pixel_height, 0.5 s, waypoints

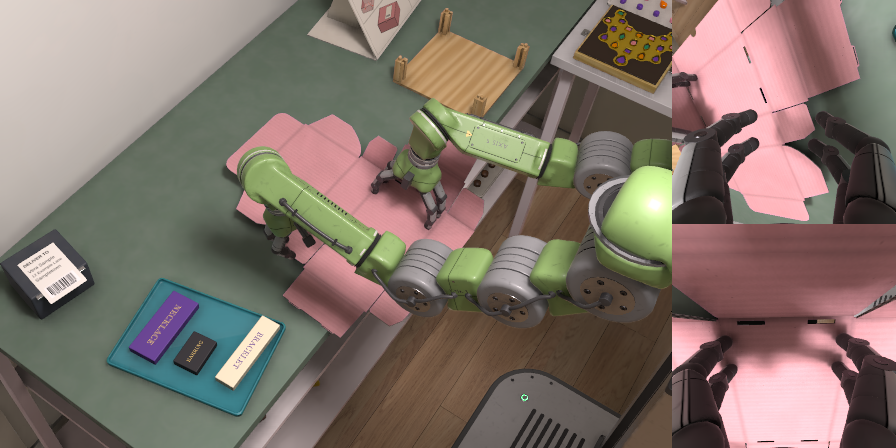R 184 1344 1074, -11 99 8, 81 13 -57, 115, tips 19 -65 146, 18 66 146, -18 66 146, -18 -66 146. L -21 1267 927, 26 94 22, -83 33 -44, 65, tips 18 43 147, 18 -38 147, -18 -38 147, -18 38 147. Base. Camera 1365, 2 80 60, 100 -3 0

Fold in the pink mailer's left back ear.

R407202017510501514485t499501500i500493502m500495502r500504502 L295231073503450485505t500500499i500495500m500495500r500505500 B500500500
